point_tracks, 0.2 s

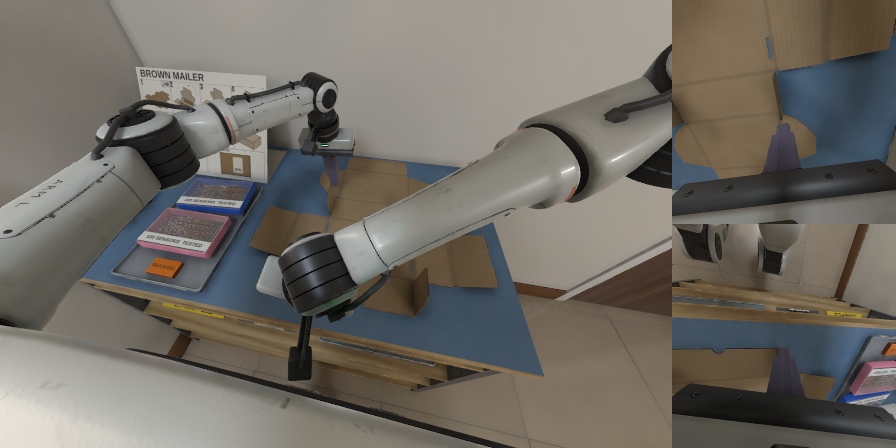R -66 141 443, -20 37 91, -95 -31 -8, 0. L -4 -126 663, 12 51 85, -98 -9 19, 0. Base. Head 12 50. Camera 480, 0 -64 -77
0: (306.3, 287.8, 0.334)
1: (306.4, 295.7, 0.443)
2: (296.6, 292.8, 0.442)
10: (327.6, 148.0, 0.561)
11: (330.3, 180.1, 0.665)
12: (336.9, 180.5, 0.661)
base: (0.000, 0.000, 0.000)
head: (0.210, 0.874)

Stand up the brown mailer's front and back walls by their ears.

0: (309.5, 282.0, 0.342)
1: (308.9, 290.9, 0.452)
2: (299.4, 288.0, 0.450)
10: (327.0, 151.5, 0.554)
11: (329.8, 183.4, 0.658)
12: (336.5, 183.8, 0.654)
